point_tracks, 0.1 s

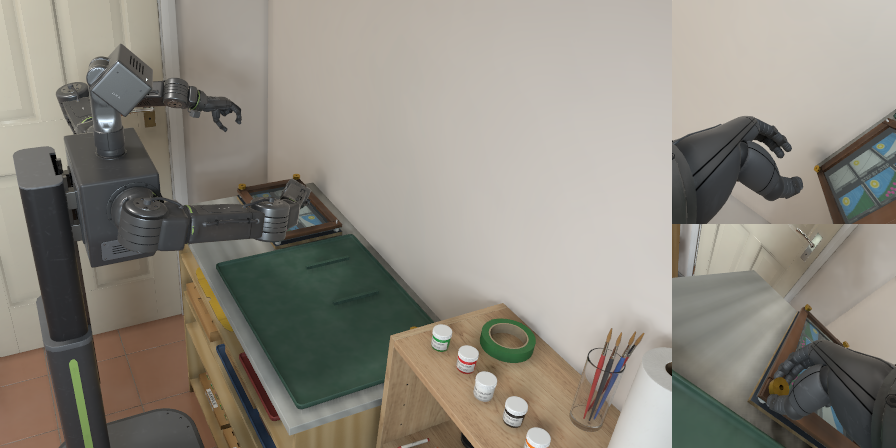R -175 22 2060, -6 85 52, -41 -49 77, 18, tips 14 23 104, 20 53 105, 5 54 105, -9 36 47, -19 35 42. L -319 -303 2074, 31 68 67, -80 56 -20, 33, tips 13 -16 104, 20 -62 106, 5 -62 105, -8 -34 56, -18 -33 50. Base. Camera 2000, 6 -85 -52
0: (277.7, 195.4, 1.998)
1: (279.3, 233.3, 2.046)
2: (274.9, 227.0, 2.075)
3: (0.014, 0.023, 0.104)
4: (0.020, 0.053, 0.105)
5: (0.005, 0.054, 0.105)
6: (-0.009, 0.036, 0.047)
7: (-0.019, 0.035, 0.042)
10: (213.3, 91.5, 1.993)
11: (222.9, 128.0, 2.069)
12: (237.5, 118.6, 2.079)
13: (0.013, -0.016, 0.104)
14: (0.020, -0.062, 0.106)
15: (0.005, -0.062, 0.105)
16: (-0.008, -0.034, 0.056)
17: (-0.018, -0.033, 0.050)
base: (0.000, 0.000, 0.000)

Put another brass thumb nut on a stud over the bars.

0: (277.5, 195.6, 1.998)
1: (277.3, 232.4, 2.050)
2: (277.0, 228.3, 2.069)
3: (0.015, 0.036, 0.101)
4: (0.019, 0.047, 0.104)
5: (0.005, 0.048, 0.103)
6: (-0.009, 0.037, 0.047)
7: (-0.018, 0.035, 0.043)
10: (213.4, 91.5, 1.993)
11: (222.9, 127.9, 2.068)
12: (237.5, 118.5, 2.079)
17: (-0.017, -0.033, 0.050)
